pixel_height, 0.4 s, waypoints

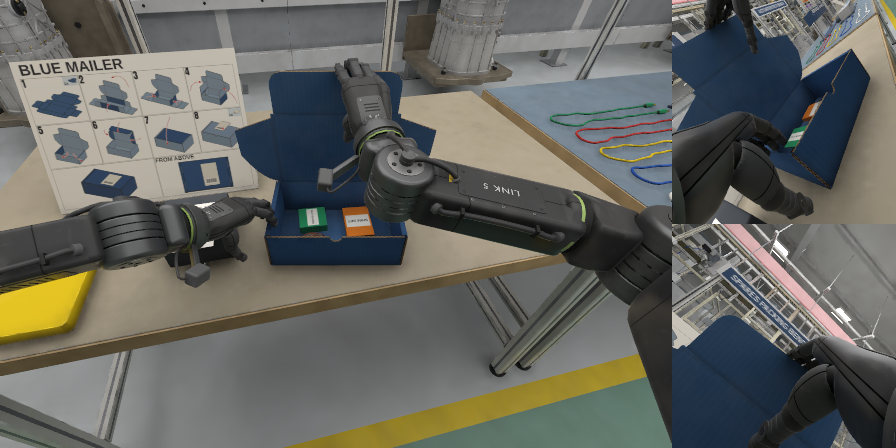R 14 218 484, -19 46 87, -10 -89 44, 81, tips 13 -10 103, 18 94 102, 3 91 105, -11 91 102, -23 86 87. L -134 395 364, 22 93 28, -58 36 -74, 64, tips 12 -1 105, 18 -77 106, 3 -79 105, -11 -77 102, -24 -79 90. Base. Head 0 45. Camera 472, 0 70 71, 100 0 0

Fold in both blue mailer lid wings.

R345133229489500498498t500500500i500490503m500498500r500498501l499503499 L257239073498500501498t500501500i500500500m500504501r500500500l500500500 B500500500
